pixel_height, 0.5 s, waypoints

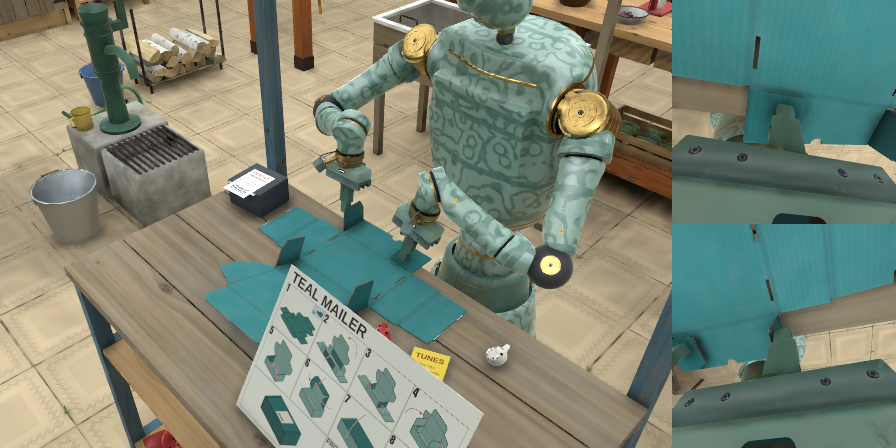R 17 935 1297, -6 99 -12, -70 4 71, 0. L 156 979 1162, -25 97 6, -67 -21 71, 0. Base. Camera 1001, 0 61 80, 100 1 0

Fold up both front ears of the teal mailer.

R359229021488498488501 L404256016500500500500 B500500500
